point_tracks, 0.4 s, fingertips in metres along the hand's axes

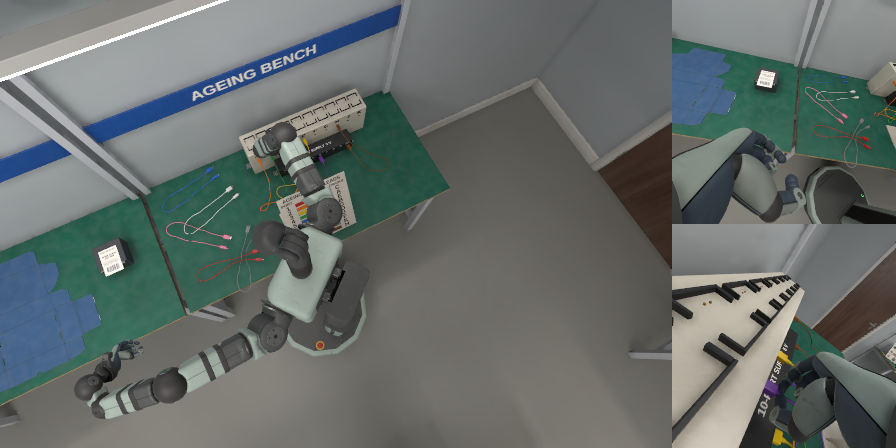R -178 -330 1774, -6 10 99, 96 -27 9, 0, tips 12 31 91, 17 44 92, 6 38 53, -8 36 47. L -642 401 1303, 72 -13 68, 68 30 -67, 10, tips 14 -23 90, 15 -56 91, 5 -37 62, -9 -34 55. Base. Camera 2523, 2 -30 -95
0: (294.3, 141.4, 1.654)
1: (293.3, 150.2, 1.773)
2: (297.6, 149.1, 1.774)
3 thumb: (0.012, 0.031, 0.091)
4 index: (0.017, 0.044, 0.092)
5 middle: (0.006, 0.038, 0.053)
6 ring: (-0.008, 0.036, 0.047)
10: (99.8, 357.5, 1.222)
11: (142.4, 346.8, 1.293)
12: (139.2, 342.1, 1.313)
13 thumb: (0.014, -0.023, 0.090)
14 index: (0.015, -0.056, 0.091)
15 middle: (0.005, -0.037, 0.062)
16 ring: (-0.009, -0.034, 0.055)
base: (0.000, 0.000, 0.000)

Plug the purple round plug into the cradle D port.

0: (295.1, 142.8, 1.655)
1: (294.0, 151.5, 1.773)
2: (298.3, 150.4, 1.775)
3 thumb: (0.016, 0.039, 0.087)
4 index: (0.018, 0.035, 0.087)
10: (99.7, 357.1, 1.222)
11: (142.3, 346.4, 1.293)
12: (139.1, 341.8, 1.313)
14 index: (0.014, -0.056, 0.091)
